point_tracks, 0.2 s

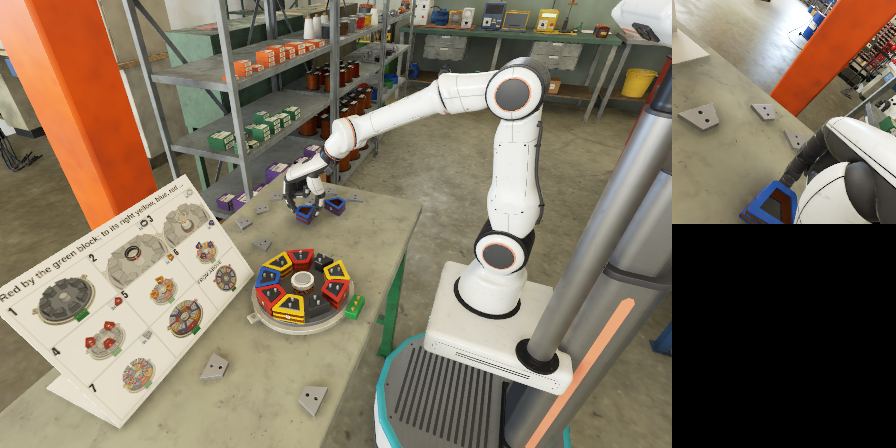R -99 -46 1134, 0 81 59, -95 -19 26, 27, tips 21 32 177, 22 99 178, 9 62 94, -14 58 84, -30 58 76. Base. Camera 660, 0 -81 -58
0: (301.4, 174.2, 1.063)
1: (310.4, 209.7, 1.127)
2: (296.5, 207.0, 1.140)
3: (0.021, 0.032, 0.177)
4: (0.022, 0.099, 0.178)
5: (0.009, 0.062, 0.094)
6: (-0.014, 0.058, 0.084)
7: (-0.030, 0.058, 0.076)
base: (0.000, 0.000, 0.000)

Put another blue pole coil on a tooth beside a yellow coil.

0: (302.6, 171.4, 1.032)
1: (309.5, 207.4, 1.100)
2: (299.3, 206.1, 1.105)
3: (0.023, 0.057, 0.171)
4: (0.025, 0.074, 0.171)
5: (0.009, 0.062, 0.090)
6: (-0.014, 0.059, 0.082)
7: (-0.030, 0.059, 0.073)
